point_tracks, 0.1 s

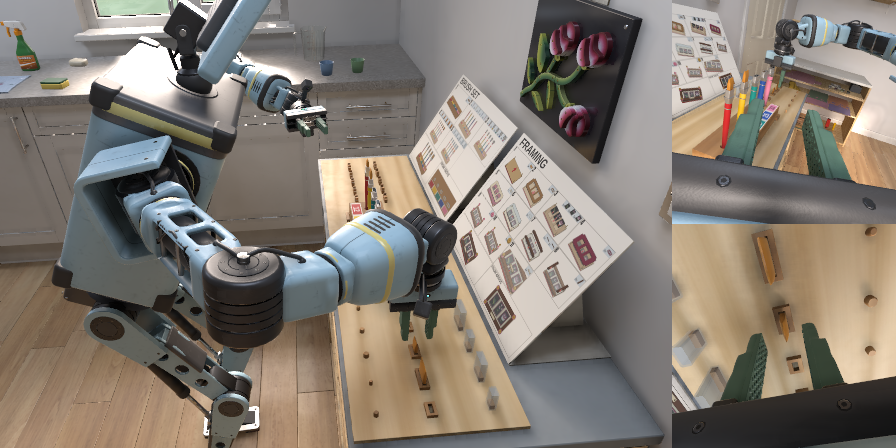R 144 192 873, 2 83 56, -100 6 -6, 33. L -51 -240 1259, 33 48 -81, -94 20 -26, 36. Base. Camera 1559, -2 -83 -55
0: (421.1, 278.8, 0.807)
1: (430.4, 329.3, 0.875)
2: (401.2, 331.5, 0.872)
10: (302.4, 115.3, 1.357)
11: (304.8, 131.2, 1.252)
12: (325.4, 128.0, 1.267)
base: (0.000, 0.000, 0.000)

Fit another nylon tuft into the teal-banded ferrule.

0: (420.5, 284.2, 0.813)
1: (429.9, 333.9, 0.881)
2: (400.8, 336.0, 0.878)
10: (302.4, 115.4, 1.357)
11: (304.8, 131.2, 1.252)
12: (325.5, 128.1, 1.267)
